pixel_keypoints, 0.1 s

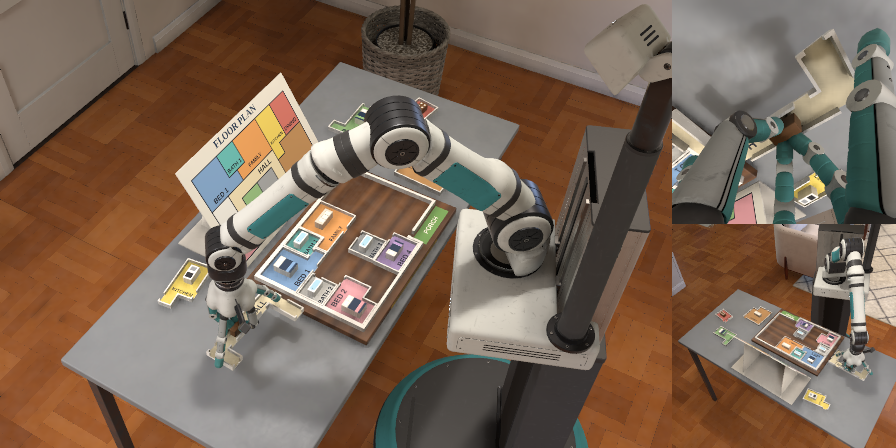R -212 211 1702, 0 66 75, -83 -41 37, 11, tips 0 -15 146, 99 -32 140, 8 11 146, -7 11 146, -98 -32 141. Base. Camera 1505, 0 -67 -75

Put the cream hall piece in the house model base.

R416568519425621520418614518t500510494i501500499m497492496r504493496l505502503 B500500500
